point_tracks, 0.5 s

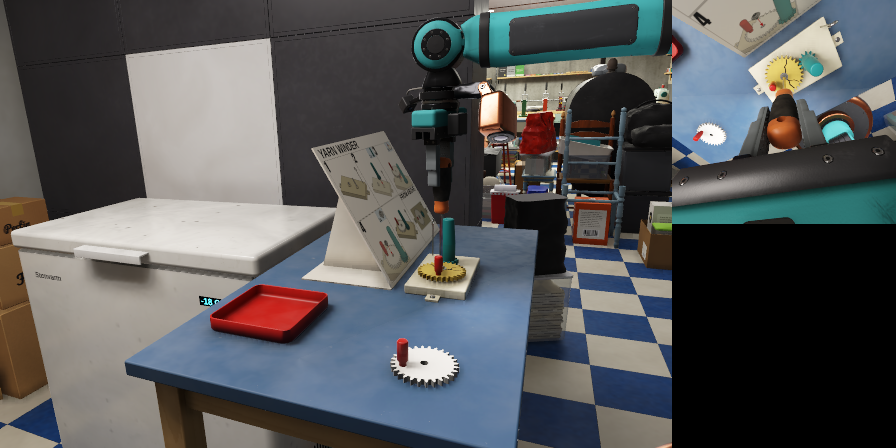R 188 -83 853, 6 97 25, 68 -22 70, 31. Camera 347, -5 -97 -25
0: (439.0, 108.6, 0.823)
1: (431.6, 179.1, 0.835)
2: (446.6, 174.8, 0.871)

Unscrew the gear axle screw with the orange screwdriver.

0: (442.7, 105.0, 0.823)
1: (429.9, 173.3, 0.860)
2: (453.2, 173.8, 0.844)
